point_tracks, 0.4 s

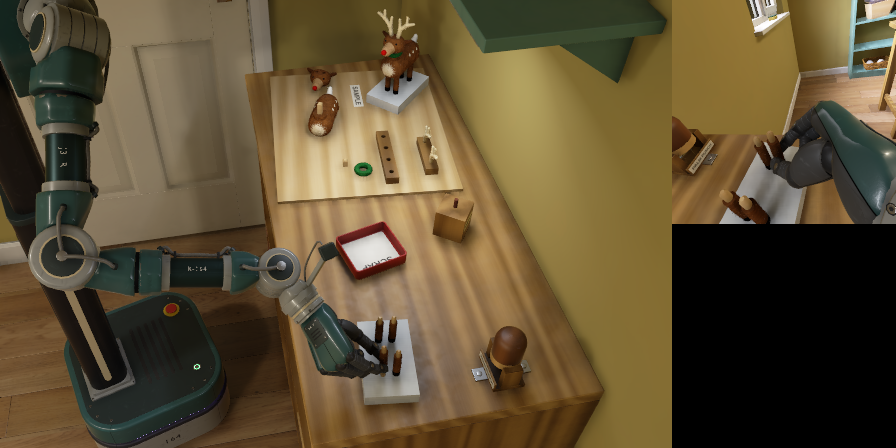R 71 224 1118, 78 44 45, 7 65 -75, 2, tips 16 34 124, 16 57 125, 7 45 62, -10 43 55, -22 42 51. Base. Camera 1028, 0 -69 -72
0: (320.9, 334.1, 1.064)
1: (378.3, 355.9, 1.126)
2: (379.8, 366.7, 1.110)
3: (0.016, 0.034, 0.124)
4: (0.016, 0.057, 0.125)
5: (0.007, 0.045, 0.062)
6: (-0.010, 0.043, 0.055)
7: (-0.022, 0.042, 0.051)
base: (0.000, 0.000, 0.000)

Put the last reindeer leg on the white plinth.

0: (321.2, 337.9, 1.072)
1: (378.2, 359.6, 1.134)
2: (379.6, 369.5, 1.119)
3: (0.017, 0.045, 0.121)
4: (0.017, 0.047, 0.122)
6: (-0.010, 0.043, 0.056)
